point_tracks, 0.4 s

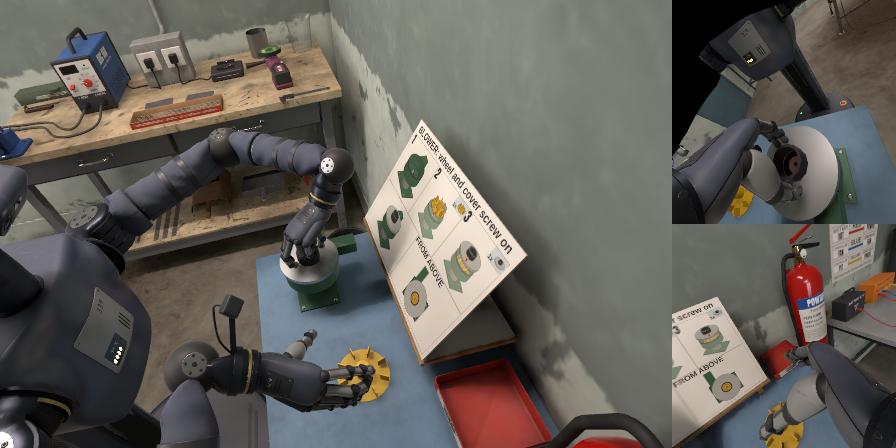R 3 210 609, 59 -5 81, 77 36 -53, 96, tips 15 -12 123, 21 106 124, 4 106 125, -13 107 122, -28 104 102. L -67 65 869, 12 71 69, 79 -49 37, 62, tips 15 -8 124, 24 -85 125, 6 -86 125, -10 -40 66, -21 -39 59. Base. Camera 779, -12 -70 -70
0: (285.9, 381.9, 0.512)
1: (310.9, 334.2, 0.640)
2: (366.0, 373.2, 0.578)
3: (0.015, -0.012, 0.123)
4: (0.021, 0.106, 0.124)
5: (0.004, 0.106, 0.125)
6: (-0.013, 0.107, 0.122)
7: (-0.028, 0.104, 0.102)
10: (296.2, 213.1, 0.786)
11: (320.3, 242.0, 0.884)
12: (291.3, 260.4, 0.853)
13: (0.015, -0.008, 0.124)
14: (0.024, -0.085, 0.125)
15: (0.006, -0.086, 0.125)
16: (-0.010, -0.040, 0.066)
17: (-0.021, -0.039, 0.059)
base: (0.000, 0.000, 0.000)

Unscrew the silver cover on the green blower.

0: (285.7, 381.7, 0.512)
1: (310.7, 334.0, 0.640)
2: (365.8, 372.9, 0.578)
10: (296.4, 214.2, 0.787)
11: (316.5, 246.5, 0.878)
12: (295.9, 256.5, 0.864)
13: (0.016, -0.023, 0.123)
14: (0.023, -0.075, 0.125)
15: (0.006, -0.077, 0.124)
16: (-0.010, -0.040, 0.064)
17: (-0.022, -0.039, 0.059)
